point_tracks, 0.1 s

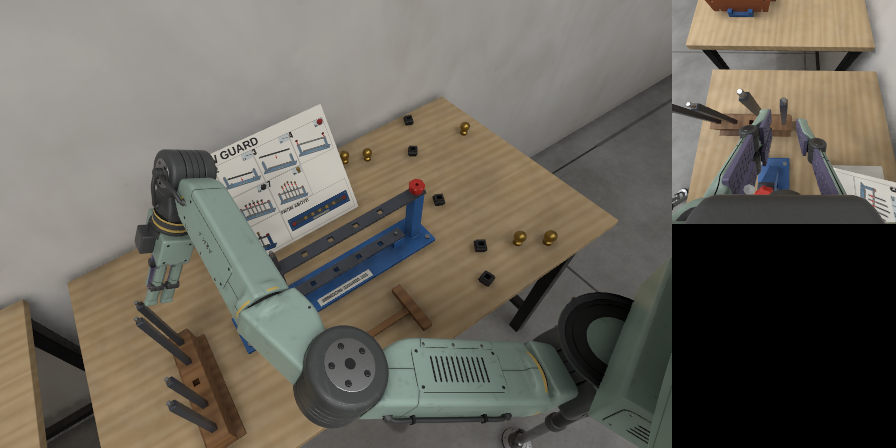R -322 112 707, -40 76 50, -53 -64 55, 32. Base. Camera 874, -9 -60 -80
0: (168.1, 235.2, 0.647)
1: (159.6, 296.2, 0.693)
2: (151.4, 275.1, 0.722)
base: (0.000, 0.000, 0.000)

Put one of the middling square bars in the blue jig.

0: (166.5, 241.8, 0.654)
1: (158.1, 301.6, 0.701)
2: (150.1, 280.6, 0.729)
